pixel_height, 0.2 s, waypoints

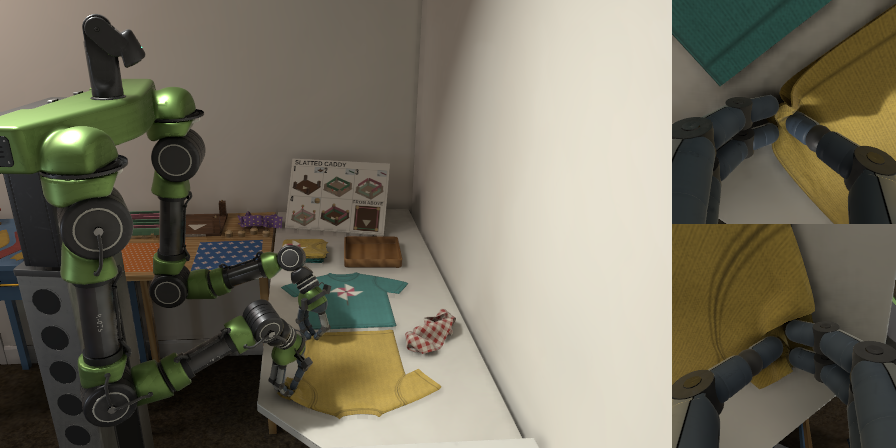R -117 898 1117, 0 100 0, -71 0 -71, 3, tips 0 -10 143, 12 10 145, -12 11 145. L -68 898 1348, 1 100 0, 80 -1 -60, 5, tips 0 10 143, 12 -13 146, -12 -11 145. Base. Camera 914, 0 38 92, 100 0 0

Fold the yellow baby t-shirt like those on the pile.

R290387013500500499497t500509496i500493497m500492497 L313334013501499501495t500490497i500510497m500509498
